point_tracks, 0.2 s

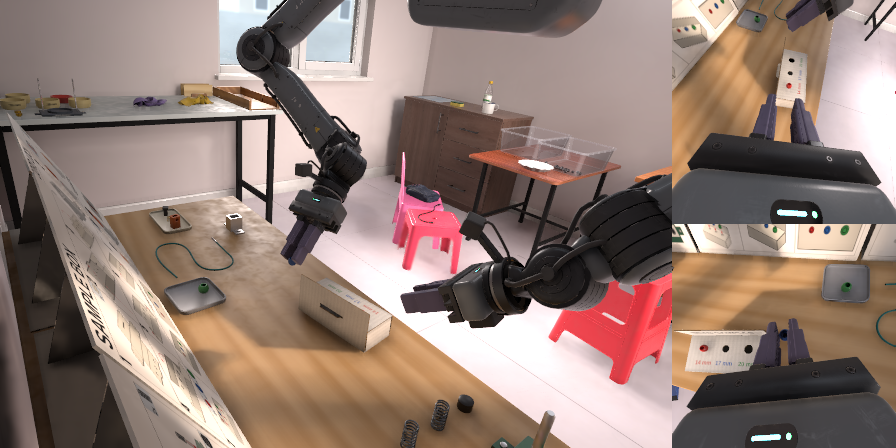R -79 56 808, -46 84 -29, -83 -29 48, 15. L 119 108 636, -66 23 71, 67 -24 70, 24. Base. Camera 1285, 9 -91 -41
0: (323.0, 200.2, 0.843)
1: (300.0, 256.6, 0.800)
2: (285.1, 250.4, 0.817)
10: (492.1, 287.0, 0.550)
11: (424.3, 292.1, 0.651)
12: (408.1, 302.9, 0.621)
base: (0.000, 0.000, 0.000)

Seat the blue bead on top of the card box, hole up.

0: (353.0, 207.6, 0.833)
1: (325.2, 262.9, 0.794)
2: (313.6, 257.1, 0.810)
10: (492.5, 287.1, 0.550)
11: (424.6, 292.2, 0.651)
12: (408.4, 303.0, 0.620)
